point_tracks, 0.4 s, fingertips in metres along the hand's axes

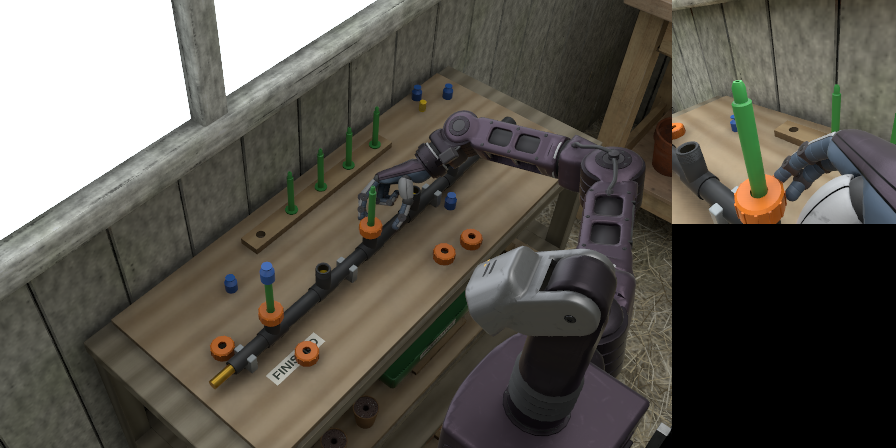R 79 -8 1342, -26 96 8, -93 -27 24, 44, tips 13 14 104, 21 73 106, 6 67 105, -8 34 56, -18 33 50. Base. Camera 1960, 1 -67 -74
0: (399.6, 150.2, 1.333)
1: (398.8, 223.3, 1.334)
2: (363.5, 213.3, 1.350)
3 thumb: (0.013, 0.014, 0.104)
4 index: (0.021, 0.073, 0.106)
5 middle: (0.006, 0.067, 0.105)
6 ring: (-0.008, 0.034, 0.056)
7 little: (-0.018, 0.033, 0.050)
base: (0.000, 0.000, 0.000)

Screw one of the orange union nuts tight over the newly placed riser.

0: (380.7, 148.3, 1.338)
1: (378.2, 220.6, 1.340)
2: (346.7, 211.7, 1.354)
3 thumb: (0.013, 0.013, 0.104)
4 index: (0.020, 0.063, 0.105)
5 middle: (0.005, 0.065, 0.105)
6 ring: (-0.008, 0.034, 0.055)
base: (0.000, 0.000, -0.001)
